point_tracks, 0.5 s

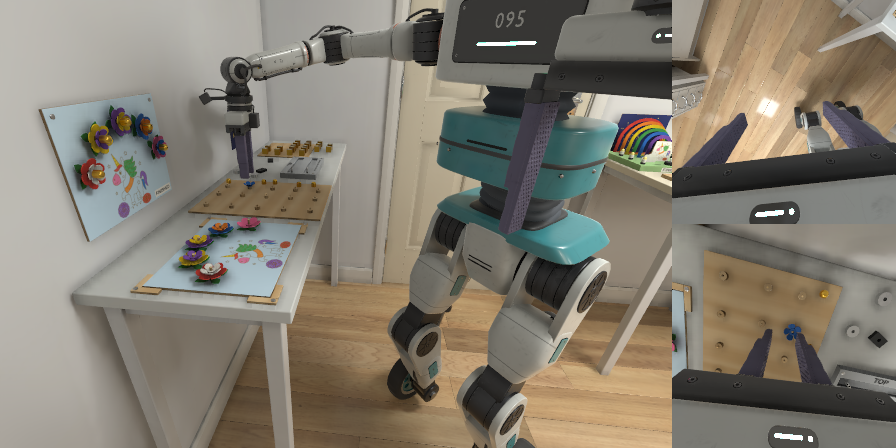R -252 -149 927, -1 90 45, 1 -45 90, 40. L 209 22 266, -2 89 45, -54 -39 75, 128. Base. Camera 352, 2 -89 -45
0: (241.3, 126.9, 0.873)
1: (243.3, 173.6, 0.900)
2: (248.7, 167.2, 0.954)
10: (661.6, 92.4, 0.212)
11: (507.5, 216.6, 0.321)
12: (721.7, 302.6, 0.210)
base: (0.000, 0.000, 0.000)

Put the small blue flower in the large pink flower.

0: (243.4, 131.8, 0.896)
1: (245.3, 177.2, 0.923)
2: (250.5, 170.7, 0.977)
10: (661.4, 92.4, 0.212)
11: (507.5, 216.7, 0.321)
12: (721.8, 302.7, 0.210)
